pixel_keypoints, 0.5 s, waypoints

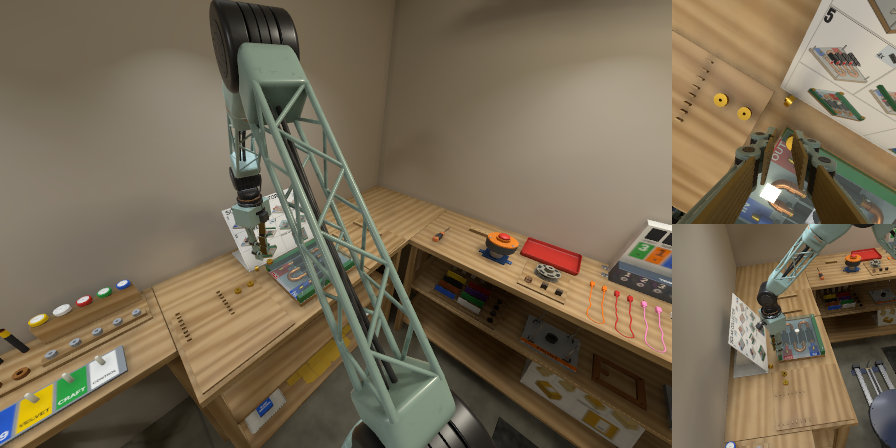R -317 121 987, 0 85 53, 39 -49 78, 26. Base. Camera 759, 0 -85 -53

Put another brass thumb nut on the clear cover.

R412510528413547533423540519
